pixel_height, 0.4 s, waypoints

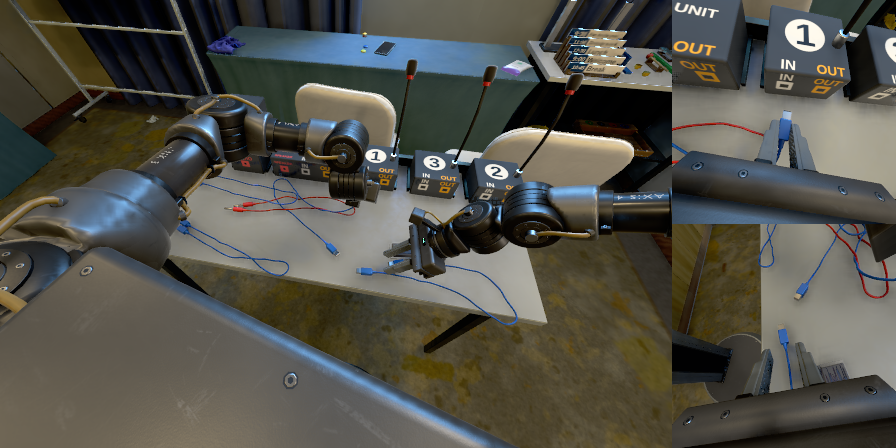R 126 537 279, -65 75 6, 9 -1 100, 32. L 71 542 499, 21 78 58, 95 -1 -32, 15. Base. Head 24 54. Camera 605, 0 81 58, 100 0 0

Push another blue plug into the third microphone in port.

R389261067500500500500 L361187050500485501485 B500500500
